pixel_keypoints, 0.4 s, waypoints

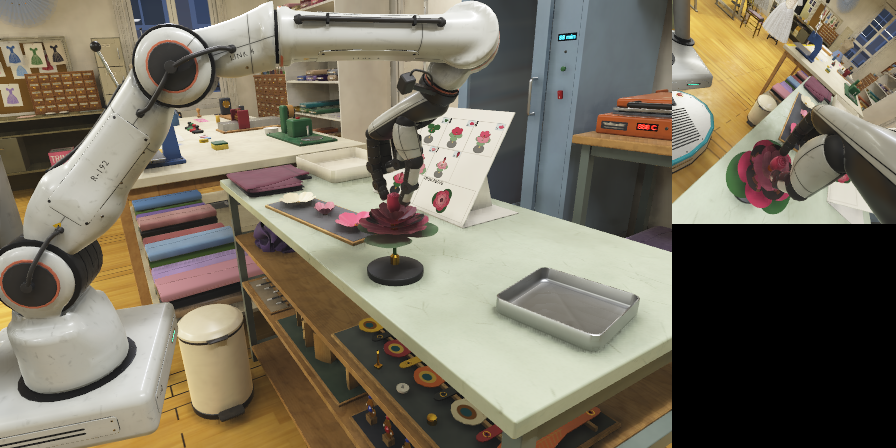R 108 -58 821, 5 94 35, -61 -25 76, 17, tips 21 40 176, 21 92 178, 9 64 90, -14 59 81, -31 59 74. Base. Camera 398, -6 -94 -34

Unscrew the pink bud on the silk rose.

R556356500559456497554449504t500500500i500500500m500498514r500498509l501496509 B500500500
